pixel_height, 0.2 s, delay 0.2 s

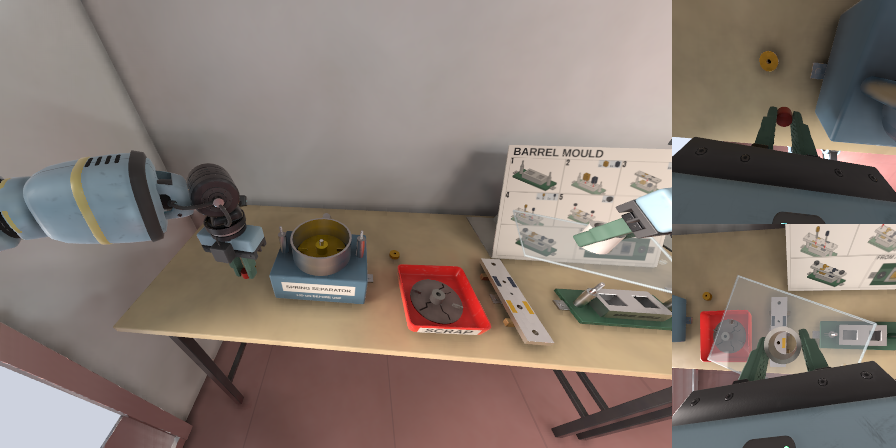R 431 246 273, -5 88 47, 99 -2 14, 41. L -202 395 325, 0 100 1, 98 0 -20, 20. Base. Head 2 39. Camera 467, 0 63 78, 100 0 0

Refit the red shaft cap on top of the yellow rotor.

R599236222500500500490 L263239151499510500480 B500500500
